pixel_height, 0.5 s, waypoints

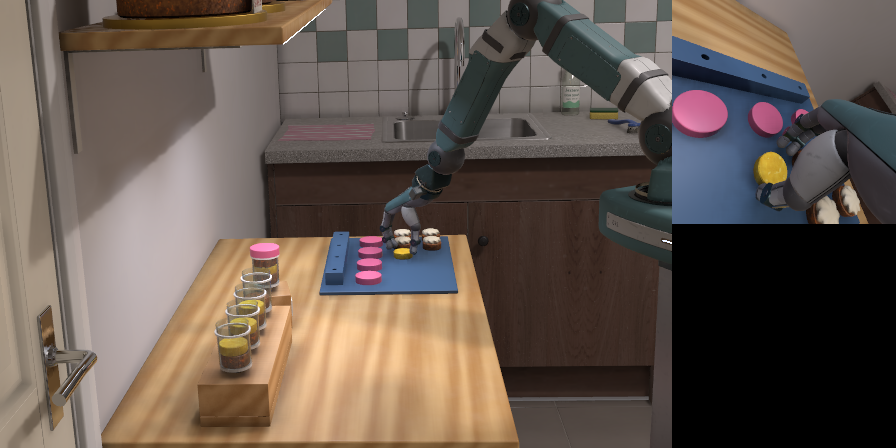R 121 609 2048, 0 100 0, -69 0 73, 50, tips 15 15 124, 21 79 126, 4 79 125. Base. Camera 643, -1 26 96, 100 3 0

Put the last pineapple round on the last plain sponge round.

R401249025500500500501t500500500i500501500m500501500 B500500500
